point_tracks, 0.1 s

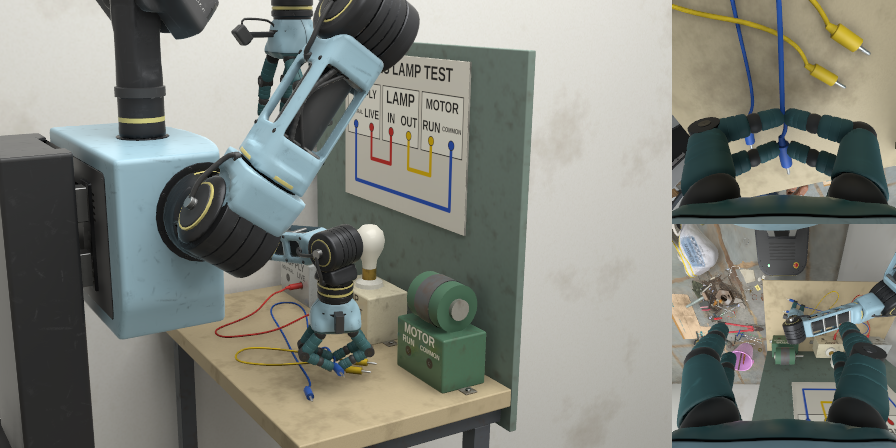R -62 -163 1281, 0 97 24, -50 -21 84, 112, tips 19 -66 131, 19 66 131, -19 66 131, -19 -66 131. L -3 246 1480, -1 94 33, 99 -5 16, 0, tips 19 7 108, 19 -7 108, -19 -11 106, -19 10 107. Base. Camera 635, 0 -97 -25
0: (291.5, 27.3, 1.252)
1: (314.5, 116.5, 1.226)
2: (272.5, 107.1, 1.336)
3: (0.019, -0.066, 0.131)
4: (0.019, 0.066, 0.131)
5: (-0.019, 0.066, 0.131)
6: (-0.019, -0.066, 0.131)
10: (334.1, 304.2, 1.441)
11: (339.2, 368.7, 1.482)
12: (327.5, 369.6, 1.479)
13: (0.019, 0.007, 0.108)
14: (0.019, -0.007, 0.108)
15: (-0.019, -0.011, 0.106)
16: (-0.019, 0.010, 0.107)
base: (0.000, 0.000, 0.000)

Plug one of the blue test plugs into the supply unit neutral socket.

0: (291.6, 27.3, 1.251)
1: (314.7, 116.5, 1.226)
2: (272.7, 107.1, 1.336)
10: (346.9, 288.6, 1.451)
11: (351.2, 353.0, 1.493)
12: (339.7, 354.1, 1.488)
13: (0.019, -0.006, 0.097)
14: (0.019, 0.011, 0.091)
15: (-0.019, 0.005, 0.093)
16: (-0.019, -0.006, 0.093)
